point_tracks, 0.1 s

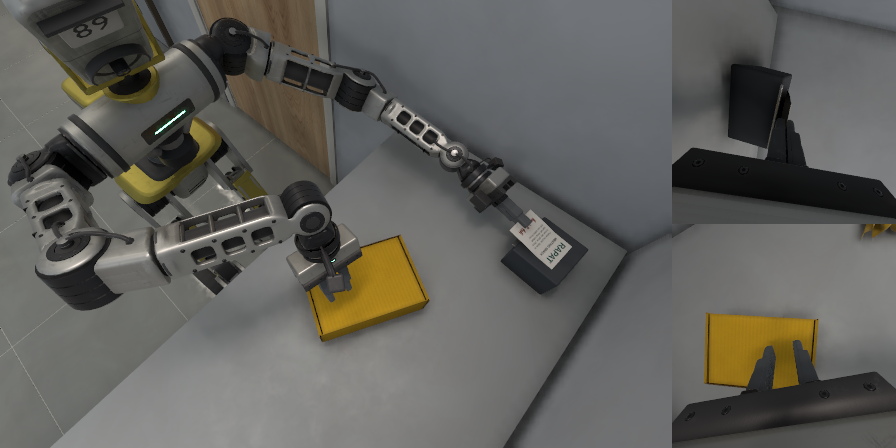R 3 118 635, 22 67 71, -83 51 -22, 26. L 409 -4 762, 66 72 -21, 7 -33 -94, 0. Base. Camera 785, -4 -44 -90
0: (320.3, 246.7, 0.550)
1: (347.1, 281.0, 0.640)
2: (326.2, 294.8, 0.629)
10: (481.0, 182.8, 0.787)
11: (524.8, 219.5, 0.752)
12: (519.5, 222.6, 0.771)
base: (0.000, 0.000, 0.000)

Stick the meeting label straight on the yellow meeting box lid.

0: (320.0, 246.4, 0.550)
1: (346.9, 280.8, 0.639)
2: (326.0, 294.7, 0.629)
10: (483.9, 174.1, 0.760)
11: (529.3, 211.8, 0.726)
12: (523.8, 215.2, 0.744)
